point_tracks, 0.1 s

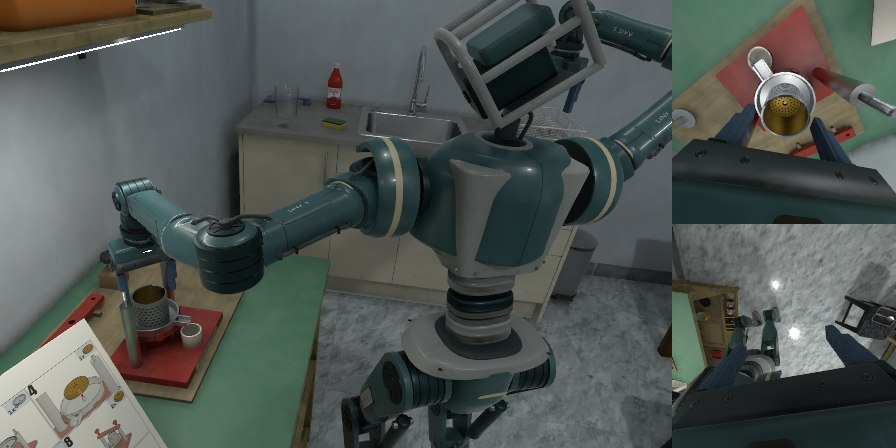R 521 -288 1100, -8 87 49, 97 -5 25, 110. L -374 133 897, -9 87 49, -79 24 -57, 78. Base. Camera 1533, 8 -87 -49
0: (562.8, 55.0, 1.042)
1: (524.0, 105.8, 1.084)
2: (568.6, 106.7, 1.117)
10: (141.2, 238.1, 0.838)
11: (122.9, 297.3, 0.869)
12: (172.9, 281.3, 0.924)
base: (0.000, 0.000, 0.000)

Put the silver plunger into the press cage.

0: (562.9, 55.0, 1.042)
1: (524.1, 105.9, 1.084)
2: (568.7, 106.7, 1.117)
10: (152.1, 219.8, 0.832)
11: (143.4, 276.1, 0.876)
12: (173.9, 268.5, 0.906)
